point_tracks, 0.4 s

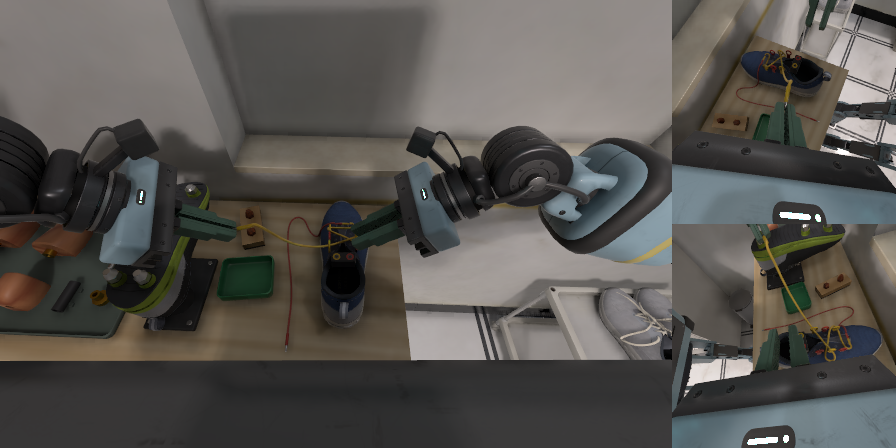R 37 17 396, -79 38 48, -1 -79 62, 14. L -150 8 369, 62 24 75, 20 88 -44, 3. Base. Head 0 54. Camera 1349, 0 -59 -81
0: (441.4, 199.1, 0.339)
1: (361.5, 244.3, 0.386)
2: (359.8, 225.0, 0.407)
10: (115.1, 203.0, 0.279)
11: (223.8, 236.6, 0.364)
12: (223.5, 221.6, 0.374)
base: (0.000, 0.000, 0.000)
head: (-0.002, 0.942)

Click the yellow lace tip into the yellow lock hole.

0: (452.0, 209.1, 0.331)
1: (362.9, 246.7, 0.369)
2: (361.7, 226.2, 0.390)
10: (106.0, 196.8, 0.271)
11: (221.0, 234.2, 0.351)
12: (221.5, 220.9, 0.360)
